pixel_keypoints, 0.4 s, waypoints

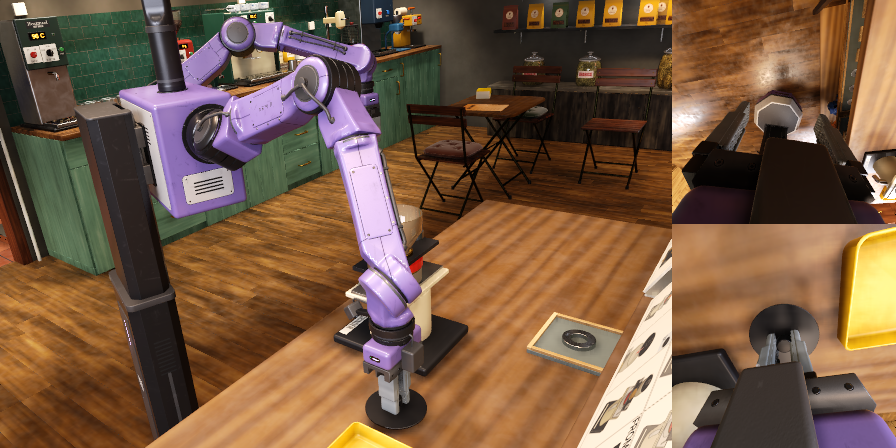R 96 283 898, 8 92 38, -62 34 -70, 20. L 84 -257 1614, 8 92 38, 52 28 -81, 94. Base. Camera 633, -8 -92 -38

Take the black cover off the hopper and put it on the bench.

R555667501569744510547777492 L525305500 B500500500
